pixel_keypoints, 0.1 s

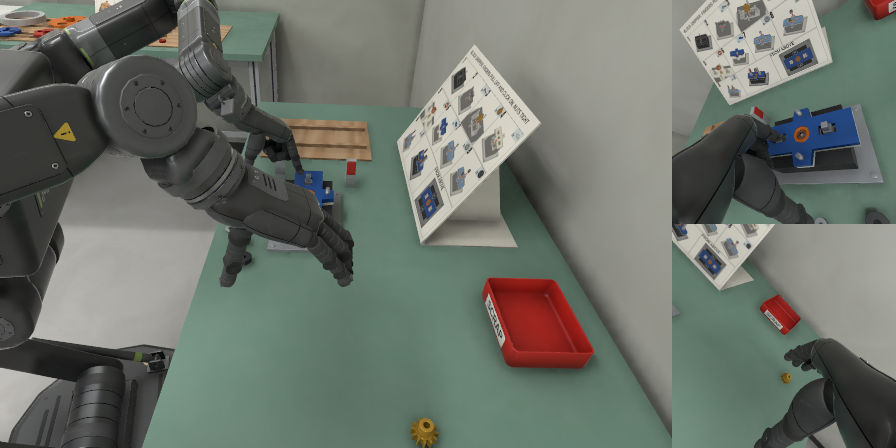R -56 48 472, -4 78 62, 97 -12 22, 96, tips 15 -12 123, 21 106 124, 4 106 125, -13 107 122, -28 104 102. L -119 -96 836, -4 80 59, -91 21 -36, 69, tips 16 12 123, 15 -101 125, 6 -44 74, -10 -40 66, -21 -39 59. Base. Camera 557, 4 -78 -62

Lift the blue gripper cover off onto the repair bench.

R443424500 L451340502434435504471421503t500489501i500504500m500500500l500500500 B500500500
